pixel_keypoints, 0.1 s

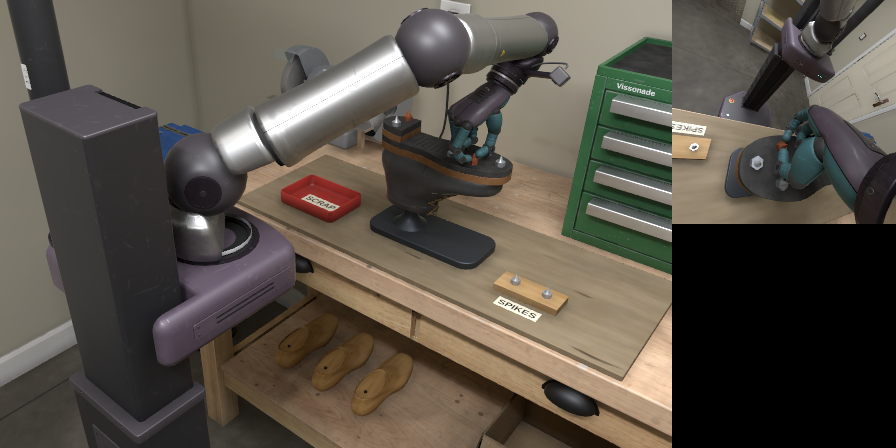R 241 -111 1178, -1 86 51, -89 22 -40, 5, tips 16 33 106, 19 60 109, 6 45 62, -10 43 56, -22 41 51. Base. Camera 727, 1 -86 -51

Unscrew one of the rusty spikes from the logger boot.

R644300495645398493625399499t500492500i499509499m500499505r500498502l501499503 B500500500
